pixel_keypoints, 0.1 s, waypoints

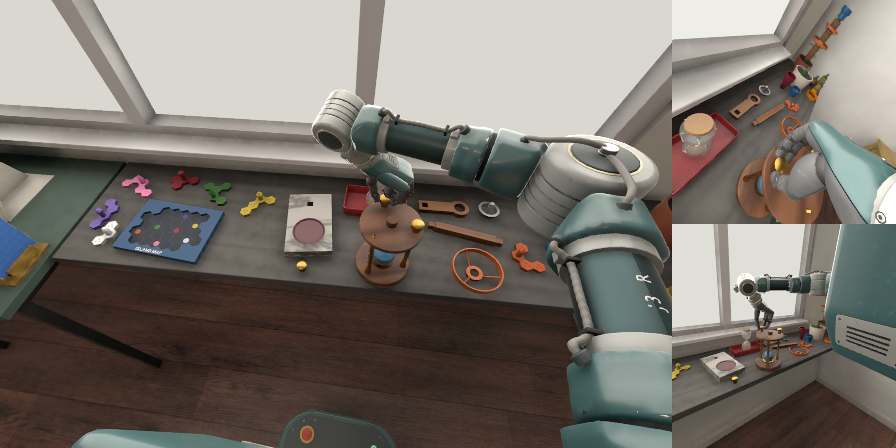R 108 -57 620, -1 59 81, 100 0 2, 18, tips 17 29 124, 24 62 125, 6 63 125, -10 43 56, -22 41 51. Base. Camera 662, 0 -60 -80

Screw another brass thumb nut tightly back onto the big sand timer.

R558395502543458505553463495t499510497i499494498m500495497r500500500l500500500 B500500500
